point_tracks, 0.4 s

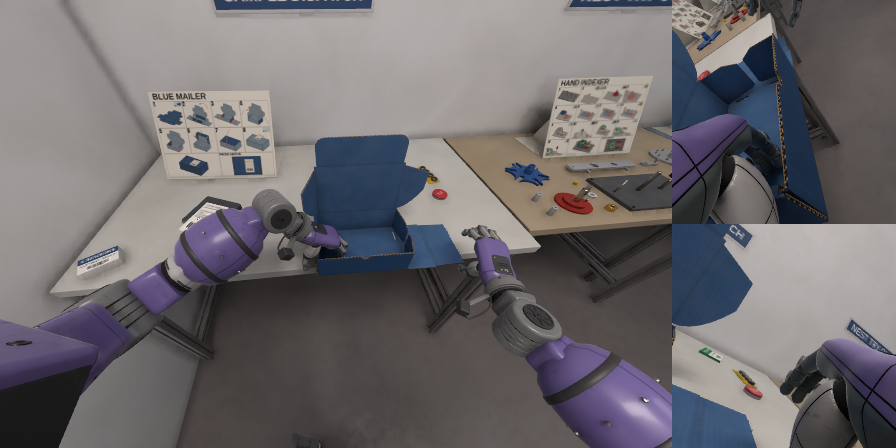R 324 67 562, 6 1 100, 19 -98 0, 70, tips 15 4 124, 21 89 125, 4 89 126, -12 90 122. L -32 99 592, -8 70 71, -93 21 -30, 81, tips 15 1 124, 21 -94 125, 4 -96 125, -13 -95 122. Base. Head 12 47. Camera 1381, 0 -68 -73
0: (495.5, 256.2, 0.442)
1: (460.7, 267.3, 0.562)
2: (467.6, 232.0, 0.562)
3: (0.015, 0.004, 0.124)
4: (0.021, 0.089, 0.125)
5: (0.004, 0.089, 0.126)
6: (-0.012, 0.090, 0.122)
10: (325.1, 229.9, 0.507)
11: (304.5, 265.5, 0.577)
12: (340.6, 255.7, 0.607)
13: (0.015, 0.001, 0.124)
14: (0.021, -0.094, 0.125)
15: (0.004, -0.096, 0.125)
16: (-0.013, -0.095, 0.122)
base: (0.000, 0.000, 0.000)
head: (0.211, 0.822)

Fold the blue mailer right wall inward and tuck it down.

0: (482.6, 278.3, 0.481)
1: (455.8, 274.2, 0.607)
2: (465.6, 242.8, 0.587)
4: (0.021, 0.090, 0.125)
10: (326.4, 234.1, 0.519)
11: (302.7, 269.2, 0.583)
12: (339.7, 260.3, 0.620)
15: (0.003, -0.103, 0.128)
